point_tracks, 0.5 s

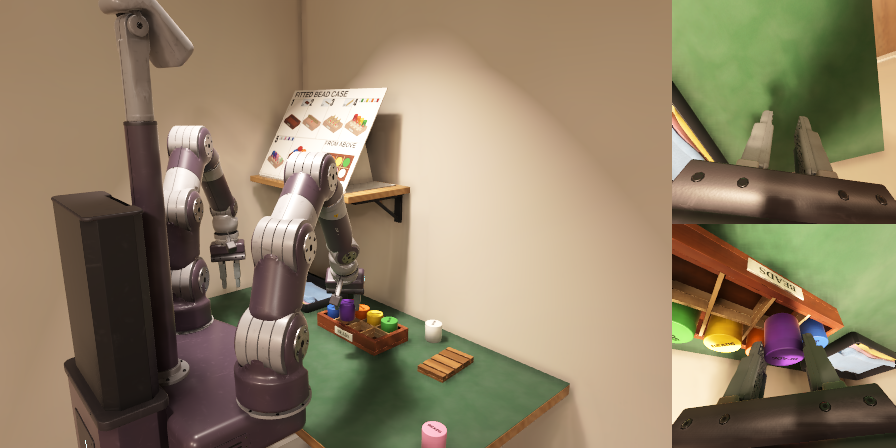R 30 212 1322, 6 70 71, -100 -1 10, 43. L -304 170 1438, 4 97 24, -99 8 -14, 27. Base. Camera 613, 0 -97 -24
0: (344.0, 274.3, 1.237)
1: (357.9, 302.9, 1.319)
2: (334.4, 302.2, 1.325)
10: (226.3, 241.9, 1.409)
11: (221.9, 282.5, 1.435)
12: (238.5, 280.9, 1.441)
base: (0.000, 0.000, 0.000)

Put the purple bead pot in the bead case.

0: (344.5, 278.8, 1.240)
1: (357.8, 307.1, 1.323)
2: (335.4, 306.4, 1.329)
10: (226.3, 241.9, 1.409)
11: (222.0, 282.4, 1.435)
12: (238.5, 280.9, 1.441)
